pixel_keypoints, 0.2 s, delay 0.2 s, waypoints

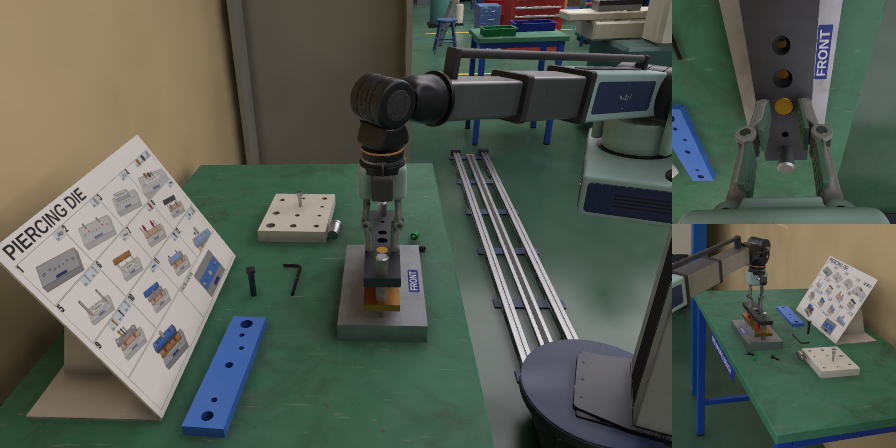R 75 26 860, 4 88 47, 100 0 -9, 27. Base. Camera 556, -4 -89 -46

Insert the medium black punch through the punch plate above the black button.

R509390496496495496527496495 B500500500
